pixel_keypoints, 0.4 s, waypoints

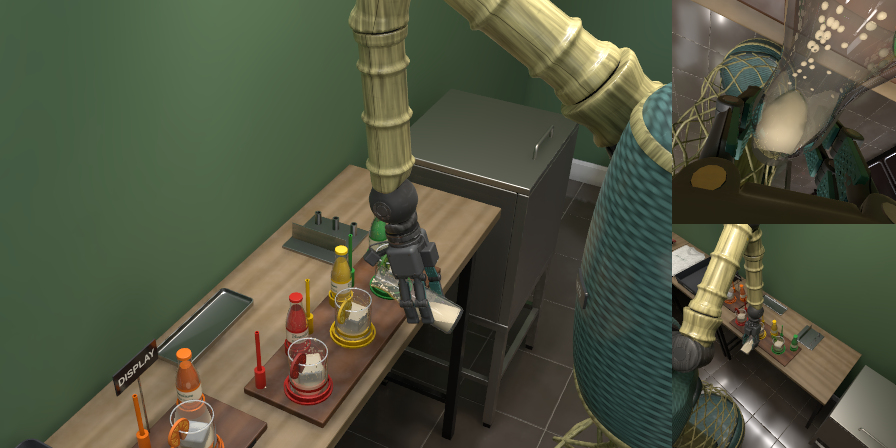R 169 153 1540, 29 85 43, 38 -52 76, 57. Base. Camera 1946, 0 -82 -57

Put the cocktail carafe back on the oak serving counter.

R599493553605586553620559543
